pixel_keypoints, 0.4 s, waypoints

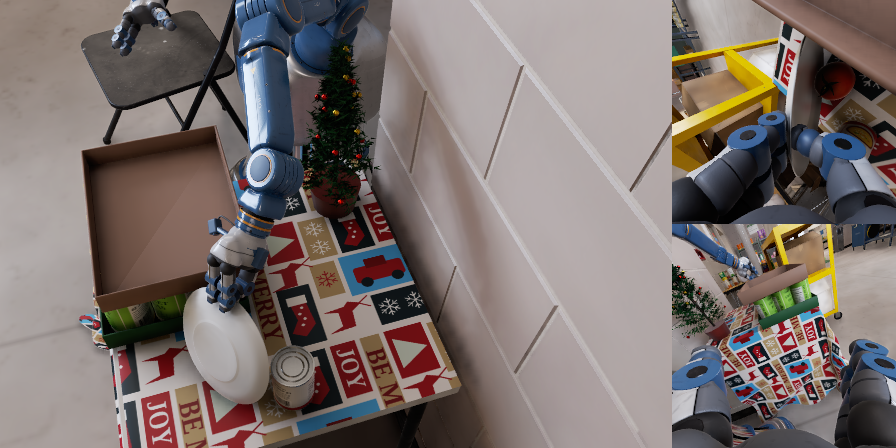R -465 -462 1515, 17 88 -44, -93 29 23, 115, tips 0 -72 116, 15 70 117, -15 70 117. L -183 117 1017, -40 91 13, 51 10 85, 0, tips 0 15 114, 15 -4 118, -15 -4 118. Camera 1081, 3 -61 -79

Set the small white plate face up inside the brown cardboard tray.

R308164500 L427509497401606499393606499t500483486i499510495m500510493
